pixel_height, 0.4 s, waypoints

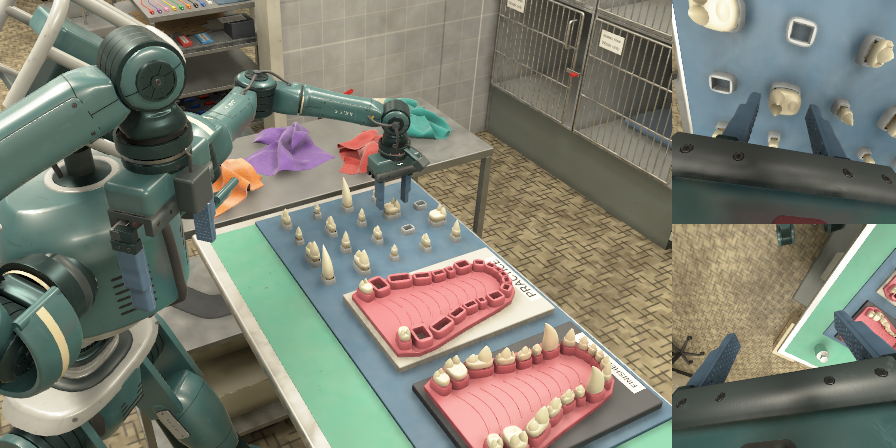R -168 433 565, 0 100 0, 35 0 94, 110. L 119 858 1346, 0 100 1, -90 0 -44, 54. Base. Camera 910, -1 57 82, 100 1 0

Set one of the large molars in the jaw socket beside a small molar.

L391203040500500500460 B500500500
